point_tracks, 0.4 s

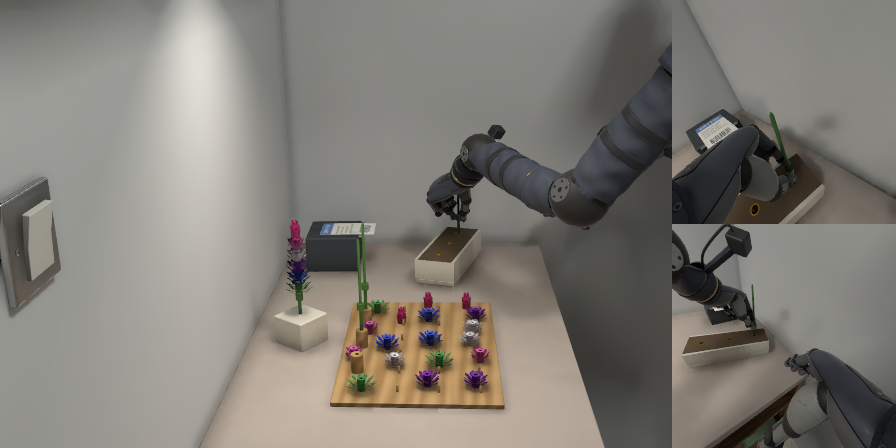R 466 -15 1786, -41 91 5, -49 -27 83, 96, tips 15 -12 123, 21 106 124, 4 106 125, -13 107 122, -28 104 102. L 257 -18 1864, 29 75 60, 79 17 -59, 1, tips 16 -35 124, 16 -57 126, 6 -45 63, -10 -43 56, -22 -42 51. Camera 652, -5 -95 -30
0: (589.0, 161.7, 1.779)
1: (584.6, 223.2, 1.738)
2: (544.3, 208.3, 1.834)
3: (0.015, -0.012, 0.123)
4: (0.021, 0.106, 0.124)
5: (0.004, 0.106, 0.125)
6: (-0.013, 0.107, 0.122)
7: (-0.028, 0.104, 0.102)
10: (443.8, 170.1, 1.792)
11: (460.3, 215.3, 1.858)
12: (451.7, 213.7, 1.870)
13: (0.016, -0.035, 0.124)
14: (0.016, -0.057, 0.126)
15: (0.006, -0.045, 0.063)
16: (-0.010, -0.043, 0.056)
17: (-0.022, -0.042, 0.051)

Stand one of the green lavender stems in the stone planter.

0: (589.1, 161.6, 1.779)
1: (584.6, 223.2, 1.738)
2: (544.5, 208.2, 1.834)
10: (443.8, 171.8, 1.793)
11: (460.8, 216.9, 1.857)
12: (451.0, 215.1, 1.871)
13: (0.016, -0.033, 0.124)
14: (0.016, -0.060, 0.126)
16: (-0.010, -0.042, 0.056)
17: (-0.021, -0.041, 0.051)
